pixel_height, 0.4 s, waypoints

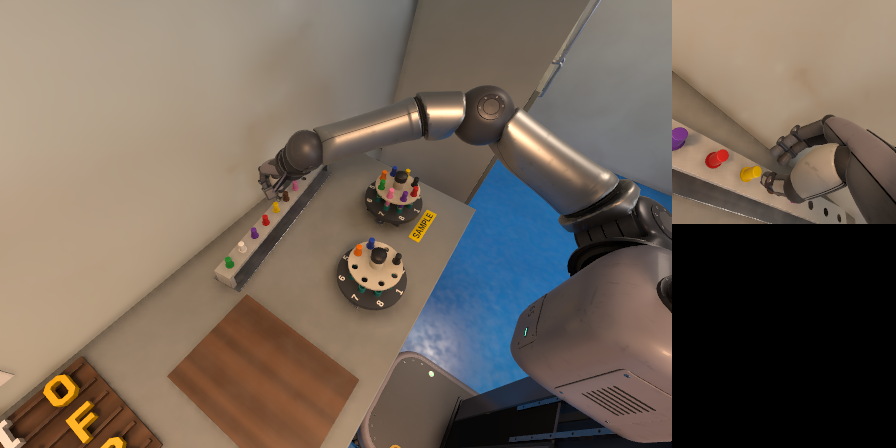R -103 520 483, 0 100 -1, -71 1 71, 16, tips 12 25 104, 20 54 105, 6 54 105, -8 34 55. Base. Camera 630, 6 79 61, 100 -8 0

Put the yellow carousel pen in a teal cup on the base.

R275203074500500500509t500495500i500504500m500505500r500500500 B500500500
